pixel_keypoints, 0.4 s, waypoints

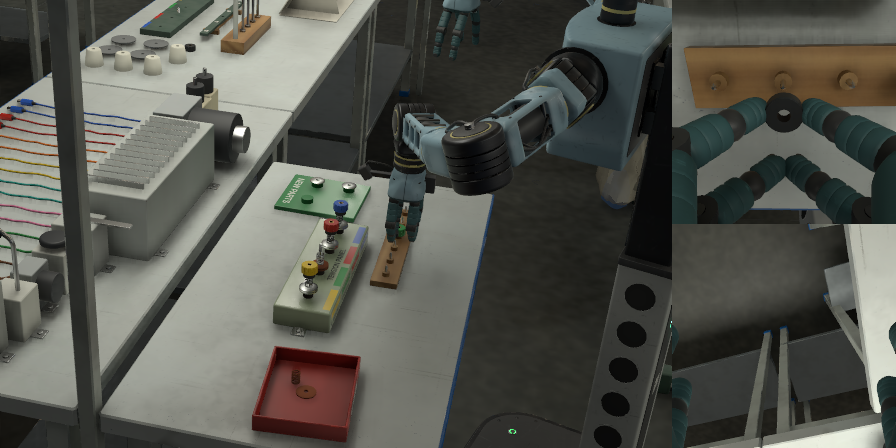R 263 -390 2230, -6 88 47, -48 39 -79, 112, tips 19 -66 131, 19 66 131, -19 66 131, -19 -66 131. L 124 16 1894, -6 88 47, 22 -45 86, 15, tips 18 16 131, 19 -16 131, -19 -6 129, -19 7 129. Base. Camera 981, 6 -88 -47

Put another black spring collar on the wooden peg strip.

R625152500 L570446507565529504563536511t500494498i500510497m500504499r500497498 B500500500
